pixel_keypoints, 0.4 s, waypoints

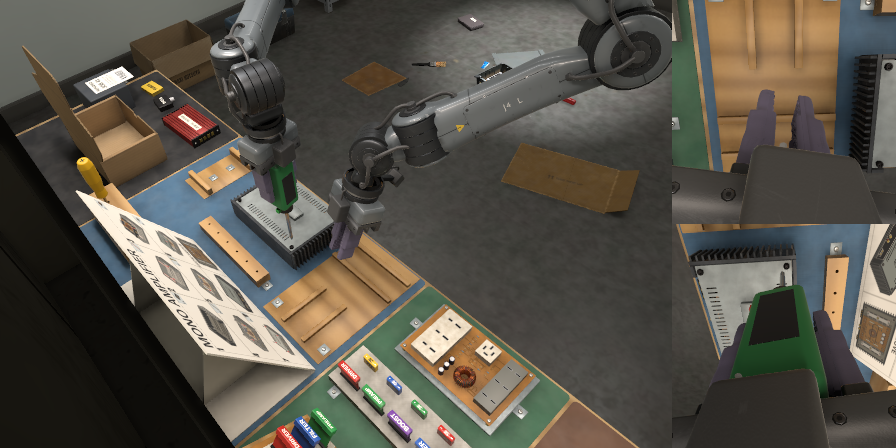R -104 -70 944, 7 66 75, -66 60 -46, 46. L 11 42 945, -23 76 60, -50 -63 60, 17. Base. Camera 868, -7 -66 -75

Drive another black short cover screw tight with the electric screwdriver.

R467330534485397527464421534 L522454500500523500510543500
